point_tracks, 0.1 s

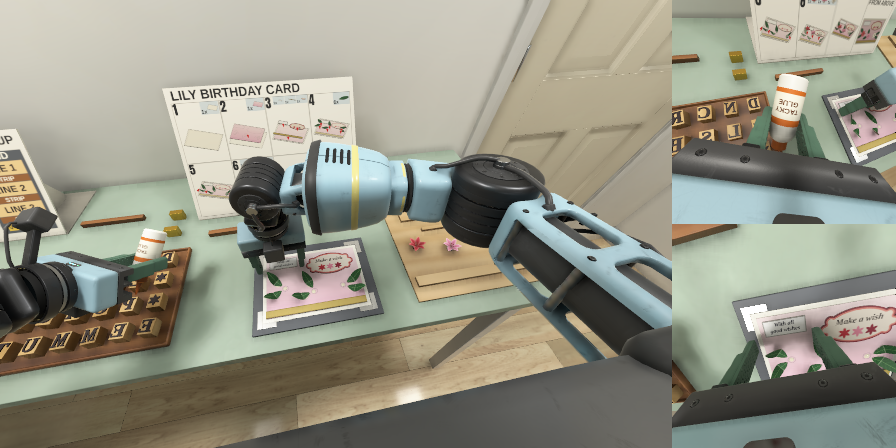R -116 83 524, -2 64 76, 97 -16 16, 75. L -321 64 432, 20 -11 97, 96 20 -18, 33. Base. Head -10 49. Camera 478, 0 -66 -76
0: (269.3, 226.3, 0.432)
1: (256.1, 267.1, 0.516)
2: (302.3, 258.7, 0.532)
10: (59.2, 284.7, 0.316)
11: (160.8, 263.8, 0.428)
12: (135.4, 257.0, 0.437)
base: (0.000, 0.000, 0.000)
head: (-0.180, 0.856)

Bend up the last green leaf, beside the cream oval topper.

0: (269.1, 227.2, 0.434)
1: (255.9, 267.7, 0.518)
2: (302.0, 259.4, 0.533)
10: (58.9, 284.9, 0.315)
11: (158.3, 263.3, 0.428)
12: (137.4, 257.6, 0.436)
head: (-0.178, 0.857)
